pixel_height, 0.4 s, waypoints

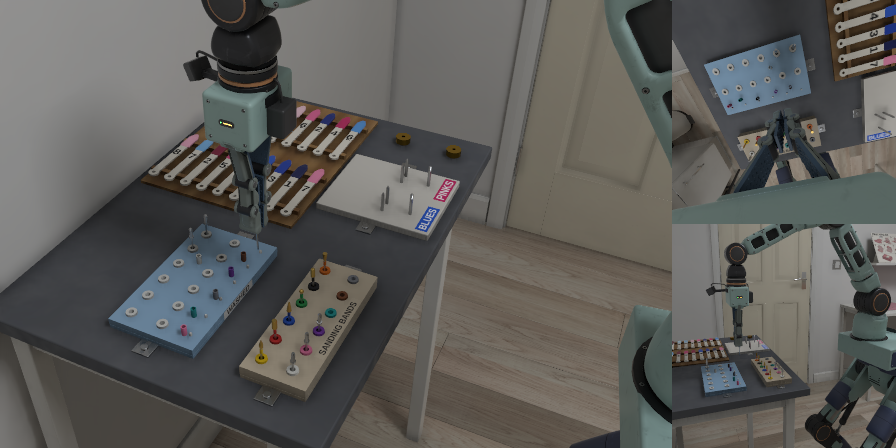R -87 567 747, -1 100 1, 42 0 91, 3. Base. Camera 686, 1 61 79, 100 -2 0

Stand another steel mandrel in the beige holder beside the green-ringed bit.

R311246112499499499497 B500500500
